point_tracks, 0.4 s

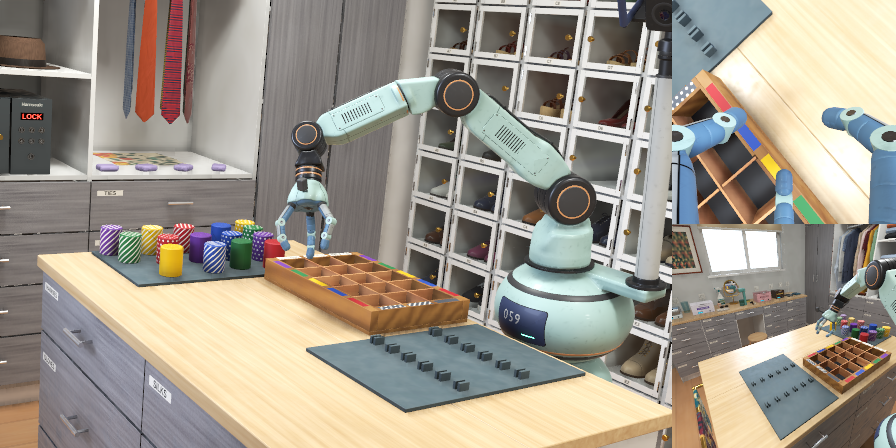R -63 50 1951, -1 96 -29, -80 17 57, 78, tips 0 -46 147, 40 24 146, -41 24 146. Base. Camera 601, 10 -97 -20
0: (307.2, 194.2, 1.986)
1: (323.9, 242.5, 1.923)
2: (288.9, 249.3, 1.979)
3: (0.000, -0.046, 0.147)
4: (0.040, 0.024, 0.146)
5: (-0.041, 0.024, 0.146)
base: (0.000, 0.000, 0.000)

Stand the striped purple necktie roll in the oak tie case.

0: (294.4, 194.1, 1.963)
1: (301.5, 238.7, 1.879)
2: (275.8, 249.7, 1.952)
3: (0.000, -0.046, 0.146)
5: (-0.040, 0.024, 0.146)
